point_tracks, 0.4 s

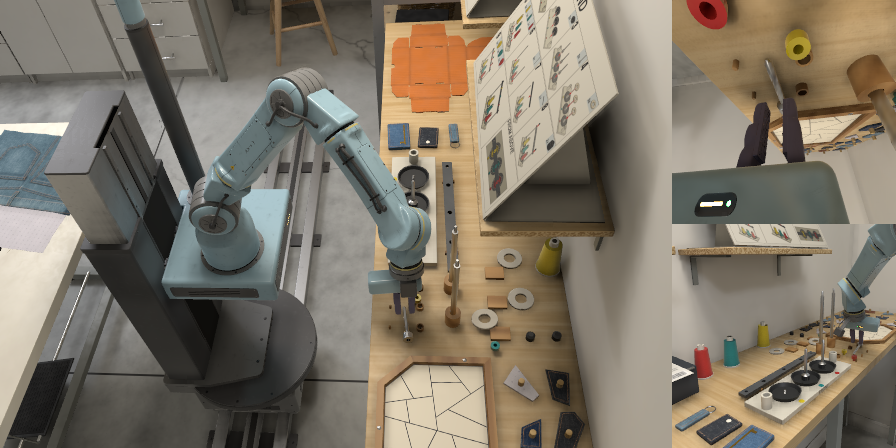R 149 171 1301, 10 84 53, 99 -8 -7, 16. Base. Camera 1169, -10 -63 -77
0: (405.1, 258.6, 1.237)
1: (398.9, 306.6, 1.302)
2: (416.3, 305.4, 1.300)
base: (0.000, 0.000, 0.000)

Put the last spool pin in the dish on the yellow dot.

0: (403.4, 269.8, 1.262)
1: (397.7, 316.2, 1.327)
2: (414.7, 314.9, 1.325)
